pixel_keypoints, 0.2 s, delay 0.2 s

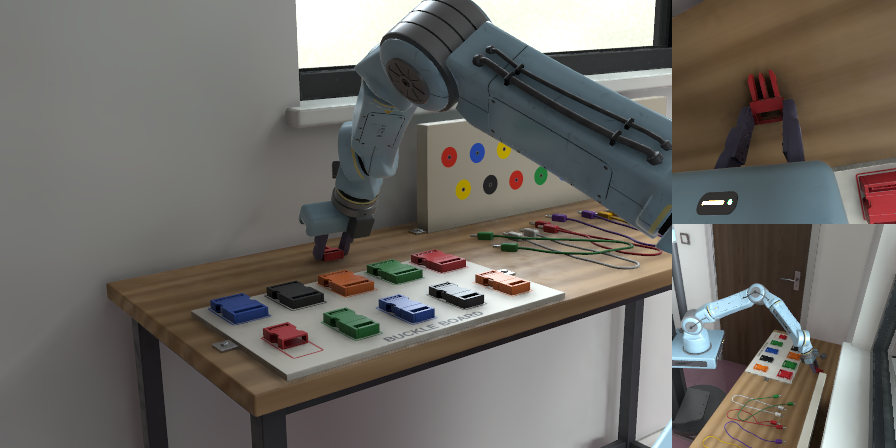R 8 37 1268, -20 74 64, 89 -13 44, 33. Base. Camera 1160, -3 -97 -24

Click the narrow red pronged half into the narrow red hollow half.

R520419447490516452516510449 B500500500
